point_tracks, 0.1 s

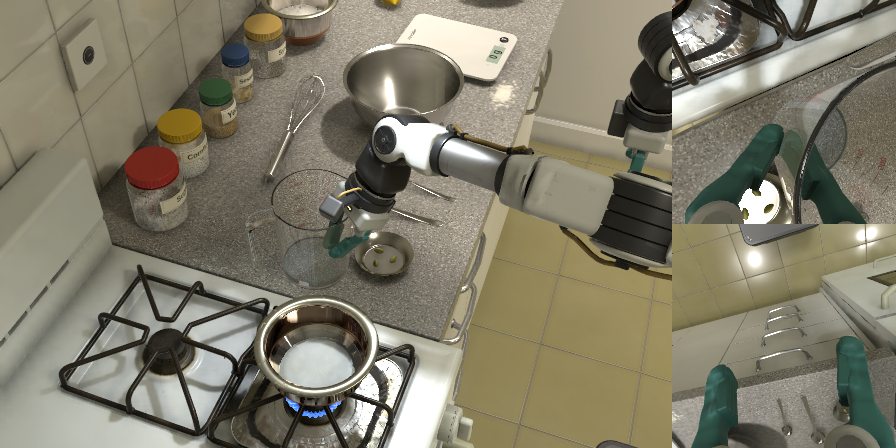R 391 -69 1083, 1 70 72, -36 67 -64, 72. L -1 29 1153, -45 71 55, -50 -70 50, 2. Camera 939, -1 -70 -72
0: (655.7, 97.2, 0.996)
1: (635.8, 149.0, 1.112)
2: (626.8, 193.1, 1.053)
10: (375.2, 181.1, 1.087)
11: (330.7, 238.3, 1.158)
12: (338.6, 249.6, 1.147)

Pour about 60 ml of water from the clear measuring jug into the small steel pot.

0: (655.7, 97.1, 0.997)
1: (635.7, 148.9, 1.112)
2: (626.7, 192.9, 1.053)
10: (374.8, 181.7, 1.088)
11: (324.0, 229.3, 1.169)
12: (345.6, 259.9, 1.139)
